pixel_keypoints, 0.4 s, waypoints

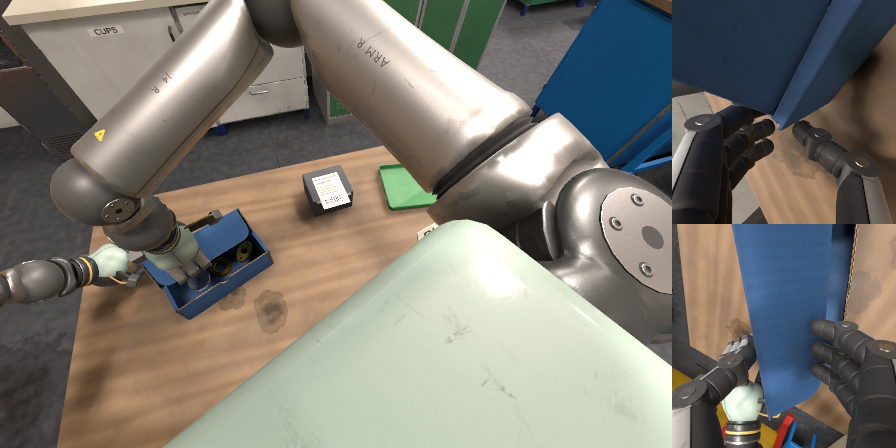R -312 57 600, -24 26 94, 59 81 -7, 49, tips 0 -34 145, 23 32 146, 0 33 146, -23 32 146. L -461 82 738, 30 -9 95, -34 92 19, 15, tips 0 17 144, 23 -16 146, 0 -16 146, -23 -16 146. Base. Head -39 57. Camera 719, 0 -54 -84

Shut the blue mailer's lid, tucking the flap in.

R351559559352543540365572556t500506499i500497500m500497500r500497500 L268566496317560498320538496t500500500i500500500m500500500r500499500 B500500500 E501500
